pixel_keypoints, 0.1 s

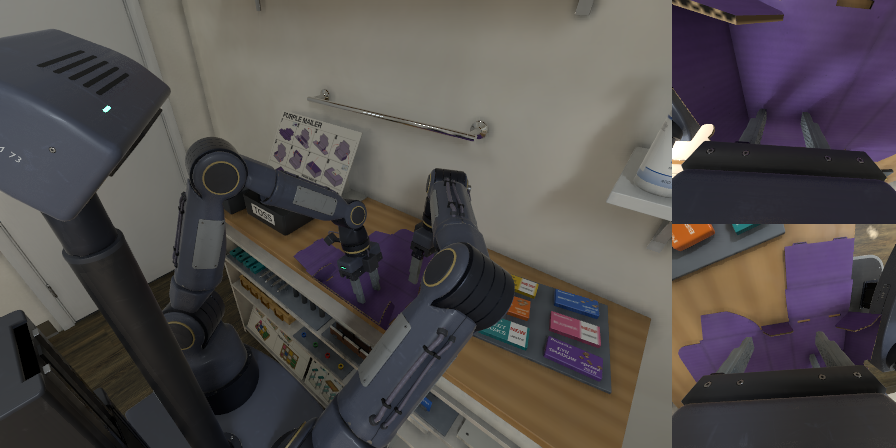R 219 112 808, -6 87 49, -73 30 -62, 90. L 84 175 851, 25 90 37, 71 -43 56, 50. Base. Camera 1433, -3 -82 -58

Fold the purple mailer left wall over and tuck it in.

R598506502601554504574582498 L521545508539594506523614511 B500500500
